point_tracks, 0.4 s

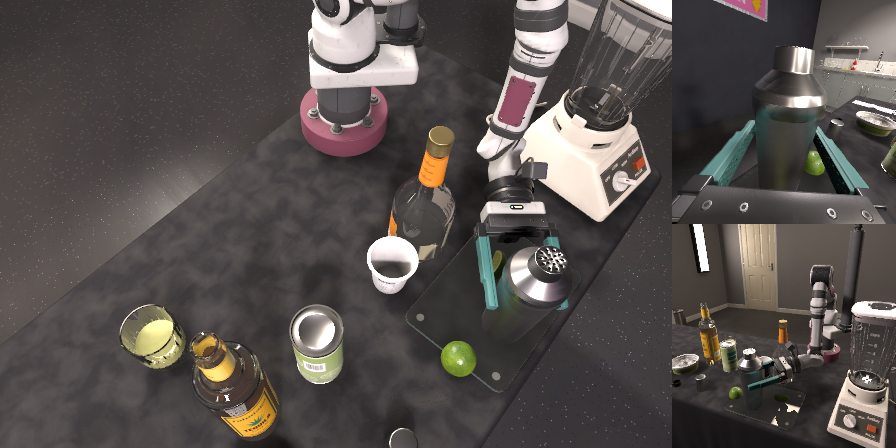R 253 100 649, -1 91 -42, -100 0 1, 80. Camera 723, -1 -53 -85
0: (511.8, 217.2, 0.699)
1: (562.7, 298.8, 0.649)
2: (487.3, 298.4, 0.649)

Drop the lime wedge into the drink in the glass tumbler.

0: (510.2, 208.6, 0.705)
1: (560.2, 289.1, 0.655)
2: (485.7, 288.4, 0.655)
